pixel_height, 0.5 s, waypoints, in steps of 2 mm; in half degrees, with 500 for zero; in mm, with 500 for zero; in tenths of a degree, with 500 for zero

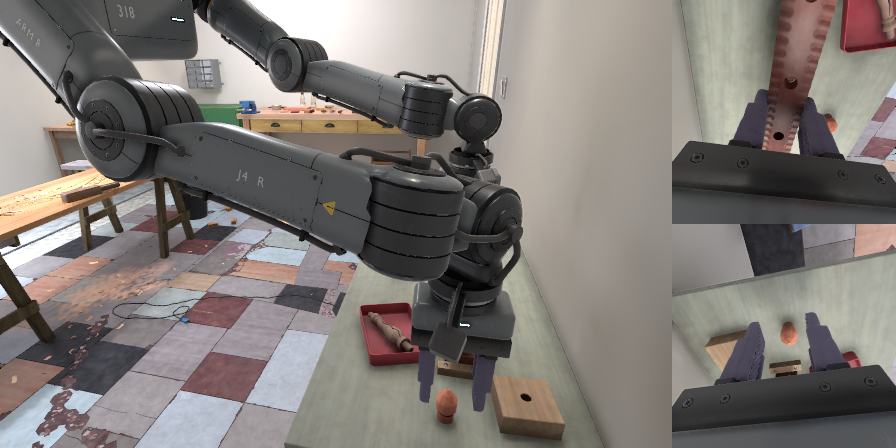R 121 343 334, 0 100 0, -97 0 24, 46. L 218 293 634, 0 100 0, -97 0 24, 35. Base. Camera 1123, -1 38 92, 100 3 0

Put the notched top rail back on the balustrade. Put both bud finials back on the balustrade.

R451389390 L461242409499501501521 B500500500
